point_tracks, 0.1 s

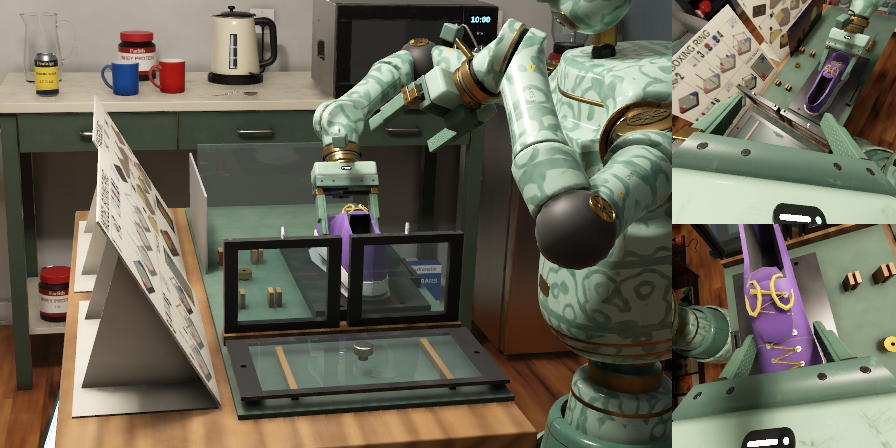R 24 10 1848, 9 93 -36, -98 2 -20, 78. L 103 -130 1531, -65 45 61, 74 19 65, 110. Base. Camera 647, 3 -96 -29
0: (342.2, 165.7, 1.892)
1: (376.2, 228.0, 1.858)
2: (321.0, 229.3, 1.839)
10: (467.5, 88.1, 1.457)
11: (437.5, 143.1, 1.573)
12: (374.4, 121.0, 1.489)
base: (0.000, 0.000, 0.000)

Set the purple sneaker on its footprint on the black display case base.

0: (341.8, 165.0, 1.901)
1: (373.6, 226.7, 1.866)
2: (323.7, 228.2, 1.848)
10: (467.7, 88.1, 1.457)
11: (437.6, 143.2, 1.573)
12: (374.6, 120.9, 1.489)
